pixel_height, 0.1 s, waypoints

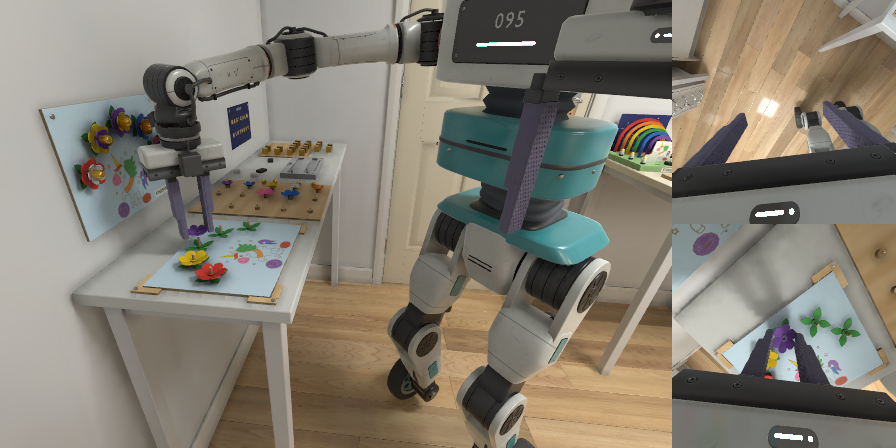R -268 301 569, -3 100 4, 77 0 63, 35. L 212 135 227, 0 100 0, -54 0 84, 128. Base. Camera 352, 1 45 89, 100 -2 0

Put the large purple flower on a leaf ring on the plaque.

R196229048500500500499 L591250217
